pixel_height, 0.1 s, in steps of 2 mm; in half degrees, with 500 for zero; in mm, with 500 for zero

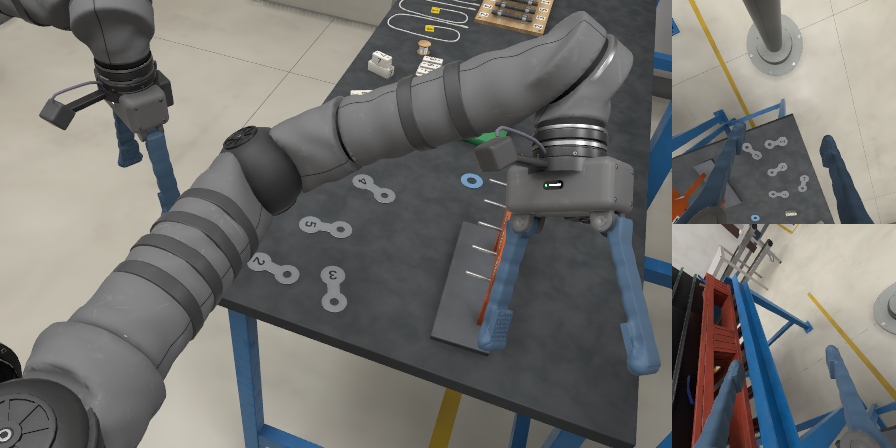R 217 450 298, -4 64 -77, -64 58 51, 124. L -221 567 621, 0 100 0, -61 0 79, 114. Camera 1672, 3 72 70, 100 -5 0

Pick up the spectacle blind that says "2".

R533316635451510509500 L172186541500492500495
